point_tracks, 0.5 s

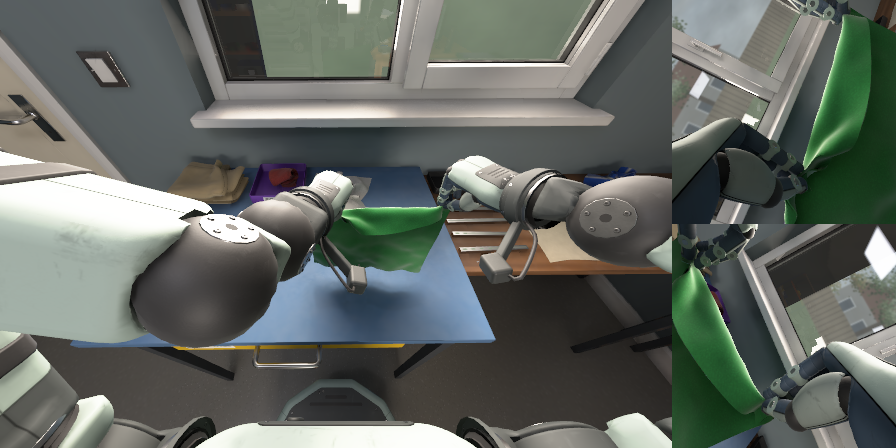R 178 -40 366, 0 24 97, -43 -87 21, 0, tips 12 31 104, 19 39 104, 4 38 105, -11 38 102. L 0 -24 384, 0 23 97, -43 88 -21, 0, tips 11 -29 105, 18 -42 105, 3 -43 106, -10 -38 102. Base. Head 0 49. Camera 1328, 0 -66 -75
0: (494.8, 162.0, 0.249)
1: (447.5, 204.0, 0.364)
2: (440.9, 193.6, 0.368)
3: (0.012, 0.031, 0.104)
4: (0.019, 0.039, 0.104)
5: (0.004, 0.038, 0.105)
6: (-0.011, 0.038, 0.102)
10: (334.8, 179.4, 0.267)
11: (332.2, 214.3, 0.381)
12: (337.3, 204.1, 0.386)
13: (0.011, -0.029, 0.105)
14: (0.018, -0.042, 0.105)
15: (0.003, -0.043, 0.106)
16: (-0.010, -0.038, 0.102)
base: (0.000, 0.000, 0.000)
head: (0.001, 0.849)

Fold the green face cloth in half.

0: (470.0, 171.9, 0.296)
1: (435.5, 210.3, 0.408)
2: (429.5, 201.2, 0.413)
3: (0.015, 0.052, 0.096)
4: (0.016, 0.027, 0.099)
5: (0.004, 0.032, 0.102)
10: (334.4, 186.0, 0.314)
11: (332.5, 218.8, 0.426)
12: (337.0, 209.9, 0.431)
13: (0.015, -0.053, 0.095)
14: (0.016, -0.028, 0.099)
15: (0.004, -0.035, 0.102)
